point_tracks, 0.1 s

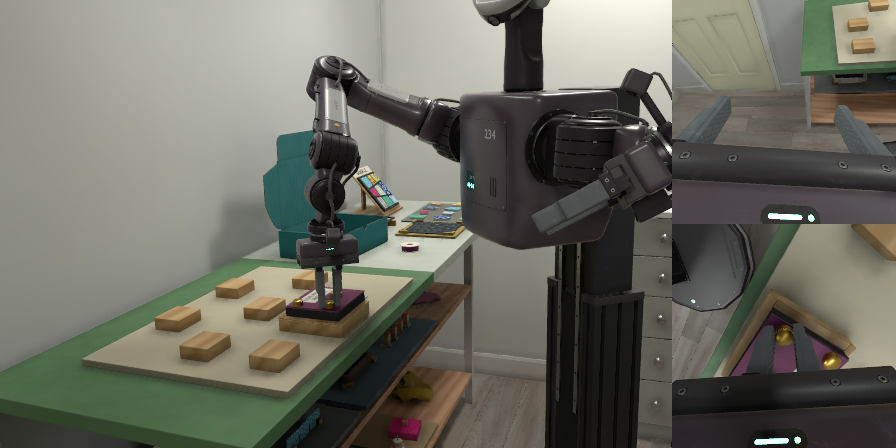R -13 146 1315, 4 98 21, -97 9 -23, 19. L 233 -3 743, -82 48 30, 36 3 93, 110. Base. Camera 491, -5 -98 -20
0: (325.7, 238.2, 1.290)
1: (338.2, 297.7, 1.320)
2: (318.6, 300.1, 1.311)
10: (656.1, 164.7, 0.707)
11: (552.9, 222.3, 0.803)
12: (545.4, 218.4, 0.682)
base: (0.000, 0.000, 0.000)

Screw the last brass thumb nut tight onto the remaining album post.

0: (324.9, 239.1, 1.290)
1: (332.6, 300.0, 1.312)
2: (322.5, 299.7, 1.317)
10: (656.0, 164.9, 0.707)
11: (552.8, 222.5, 0.803)
12: (545.2, 218.5, 0.682)
base: (0.000, 0.000, 0.001)
